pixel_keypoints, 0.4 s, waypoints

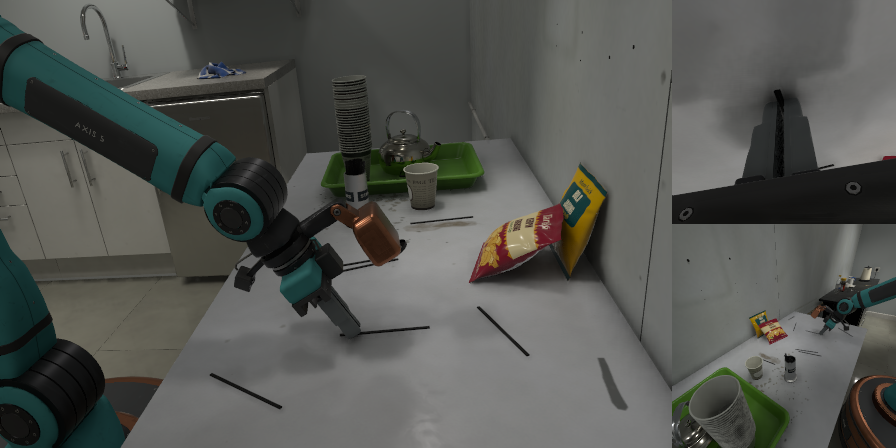R 19 138 752, 58 76 30, 1 -38 92, 3. Camera 431, -11 -92 -38

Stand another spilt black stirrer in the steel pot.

R467483496507596510508584504
